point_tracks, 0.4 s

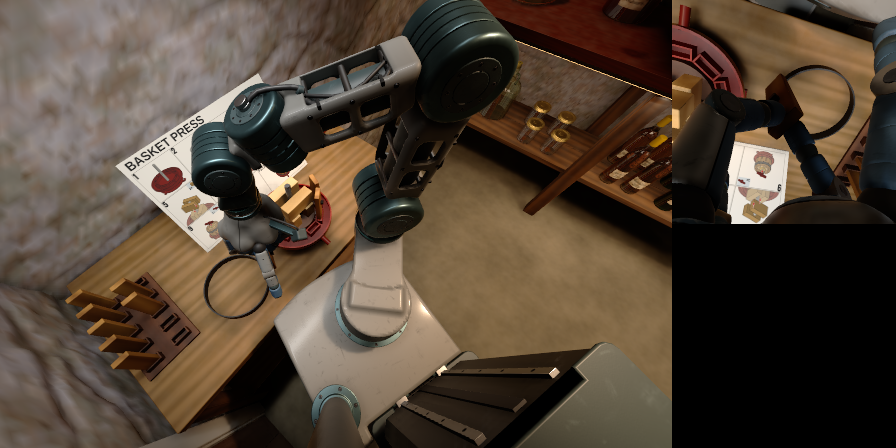R -150 50 576, -3 49 87, -93 31 -20, 5, tips 0 -12 156, 98 0 156, 0 12 156, -97 0 156. Base. Camera 738, 0 -47 -88
0: (248.6, 217.2, 0.471)
1: (268.7, 245.0, 0.578)
2: (256.8, 248.9, 0.573)
3: (0.000, -0.012, 0.156)
4: (0.098, 0.000, 0.156)
5: (0.000, 0.012, 0.156)
6: (-0.097, 0.000, 0.156)
base: (0.000, 0.000, 0.000)

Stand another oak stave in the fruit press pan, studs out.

0: (287.3, 175.5, 0.506)
1: (296.4, 214.9, 0.604)
2: (288.1, 211.8, 0.608)
3: (0.000, 0.011, 0.141)
4: (0.099, 0.000, 0.155)
5: (0.000, -0.024, 0.128)
